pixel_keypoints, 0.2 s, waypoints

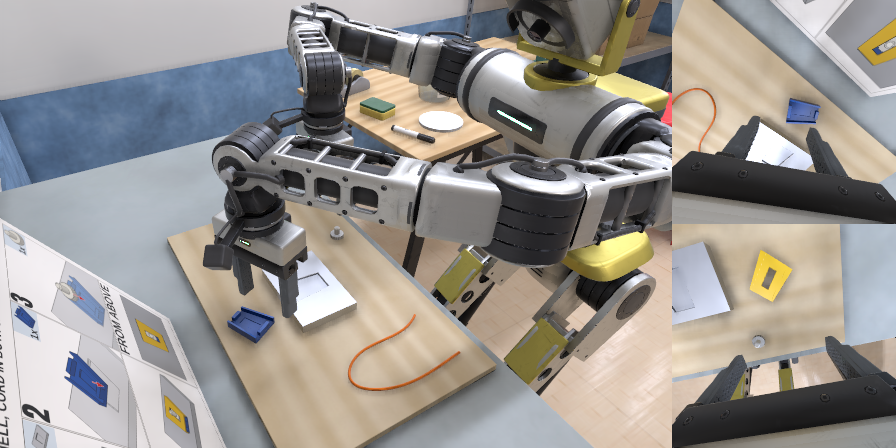R -20 -58 869, 0 80 60, -51 -51 69, 110. L -92 95 662, 1 80 60, -82 -33 46, 65. Base. Camera 555, -1 -80 -60

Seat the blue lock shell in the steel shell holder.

R487355499507476499471424500 L397504533384592526432625534 B501500500
